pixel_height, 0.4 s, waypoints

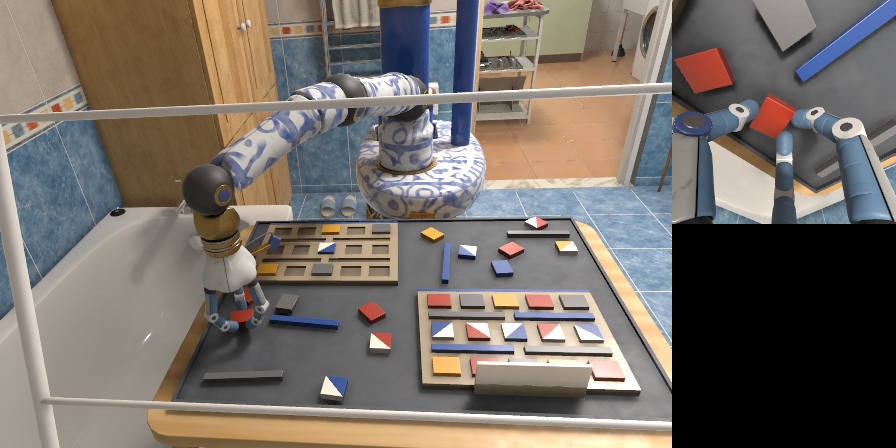R -209 556 620, 1 100 -1, 18 -1 -98, 30, tips 0 -36 146, 14 9 146, -14 8 145. Base. Camera 593, -4 52 85, 100 8 0

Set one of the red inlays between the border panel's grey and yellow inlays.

R263285059500514500485t500506499i497497499m502498500 B500500500
